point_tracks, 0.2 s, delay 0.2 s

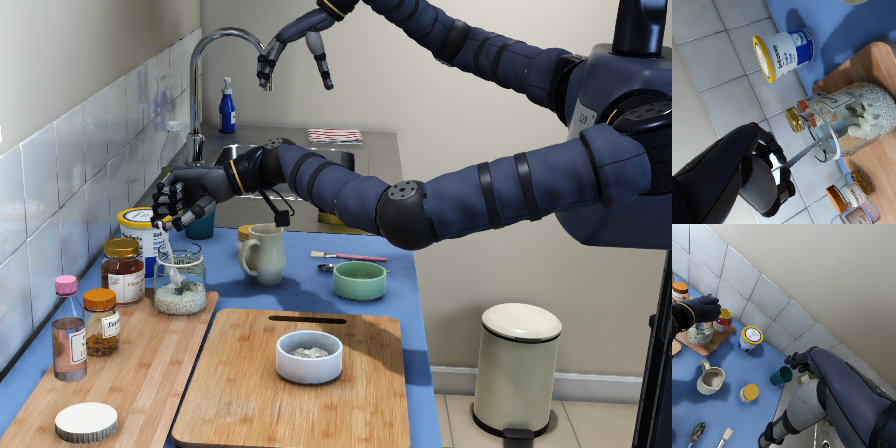R -72 -258 1664, -4 95 31, -100 -5 1, 96, tips 15 -12 123, 21 106 124, 4 106 125, -13 107 122, -28 104 102. L -281 6 1441, -62 57 -54, 72 15 -67, 0, tips 18 -35 107, 19 -55 108, 7 -44 65, -10 -43 58, -22 -41 53. Camera 631, 4 -95 -32
0: (297.0, 13.6, 1.626)
1: (327.0, 82.5, 1.663)
2: (263.2, 79.5, 1.665)
3: (0.015, -0.012, 0.123)
4: (0.021, 0.106, 0.124)
5: (0.004, 0.106, 0.125)
6: (-0.013, 0.107, 0.122)
7: (-0.028, 0.104, 0.102)
10: (209.3, 185.1, 1.506)
11: (160.1, 227.7, 1.434)
12: (152.5, 225.8, 1.448)
13: (0.018, -0.035, 0.107)
14: (0.019, -0.055, 0.108)
15: (0.007, -0.044, 0.065)
16: (-0.010, -0.043, 0.058)
17: (-0.022, -0.041, 0.053)

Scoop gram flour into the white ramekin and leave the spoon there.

0: (297.2, 13.5, 1.626)
1: (327.1, 82.5, 1.663)
2: (263.3, 79.5, 1.665)
10: (209.4, 198.4, 1.514)
11: (160.7, 242.2, 1.443)
12: (153.1, 240.1, 1.457)
13: (0.018, -0.039, 0.104)
14: (0.019, -0.051, 0.106)
